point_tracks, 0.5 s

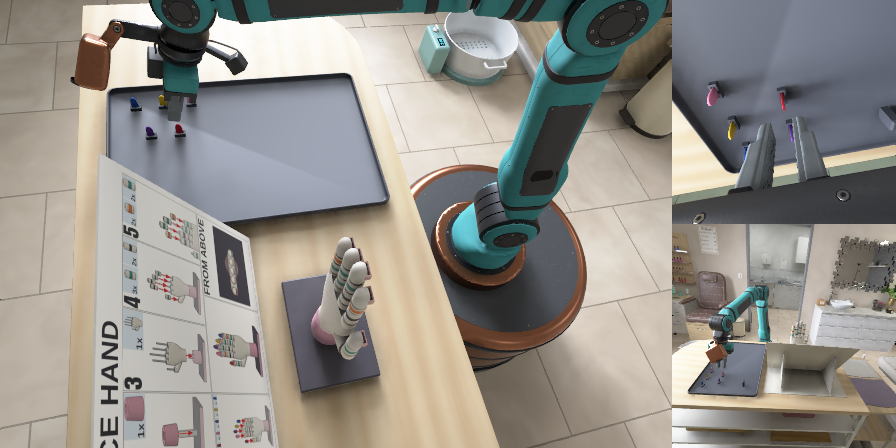R -278 -198 771, -37 49 79, 22 87 -43, 18. Camera 692, 12 -46 -88
0: (179.3, 52.0, 0.676)
1: (172.1, 98.7, 0.779)
2: (173.6, 115.8, 0.763)

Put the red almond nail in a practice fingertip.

0: (179.8, 53.7, 0.679)
1: (172.5, 99.9, 0.782)
2: (173.9, 117.0, 0.766)
